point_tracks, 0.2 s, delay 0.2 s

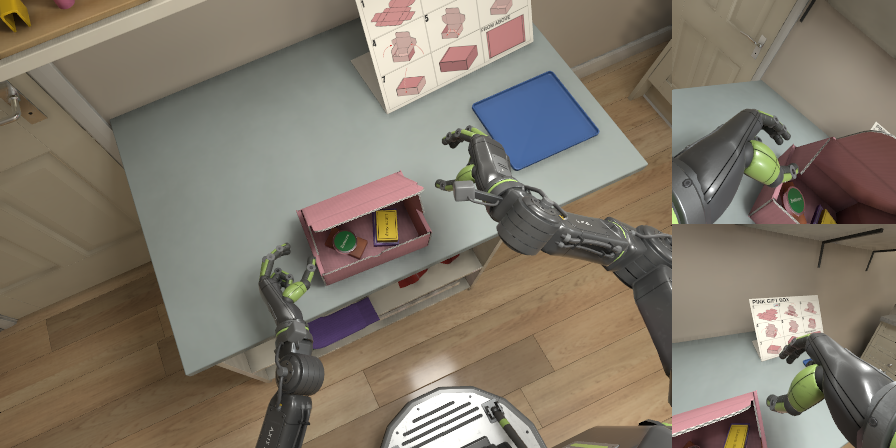R 193 -107 855, -44 -2 90, 26 -96 10, 60, tips 15 9 124, 24 84 126, 7 84 126, -10 40 66, -22 39 60. L -74 63 938, 42 -73 54, 91 37 -20, 38, tips 15 -20 125, 24 -73 125, 6 -73 125, -10 -40 66, -21 -39 60. Base. Camera 1867, -9 -38 -92
0: (496.5, 154.7, 0.747)
1: (440.5, 183.5, 0.851)
2: (451.4, 140.0, 0.859)
3: (0.015, 0.009, 0.124)
4: (0.024, 0.084, 0.126)
5: (0.007, 0.084, 0.126)
6: (-0.010, 0.040, 0.066)
7: (-0.022, 0.039, 0.060)
10: (265.5, 307.5, 0.873)
11: (310.1, 261.6, 0.932)
12: (283.0, 250.0, 0.944)
13: (0.015, -0.020, 0.125)
14: (0.024, -0.073, 0.125)
15: (0.006, -0.073, 0.125)
16: (-0.010, -0.040, 0.066)
17: (-0.021, -0.039, 0.060)
base: (0.000, 0.000, 0.000)

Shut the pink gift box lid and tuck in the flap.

0: (469.3, 109.6, 0.716)
1: (427.8, 155.7, 0.824)
2: (426.0, 109.4, 0.833)
5: (0.006, 0.085, 0.126)
7: (-0.021, 0.039, 0.060)
10: (254.9, 298.3, 0.919)
11: (307.3, 260.0, 0.955)
12: (284.4, 242.7, 0.967)
13: (0.015, -0.020, 0.124)
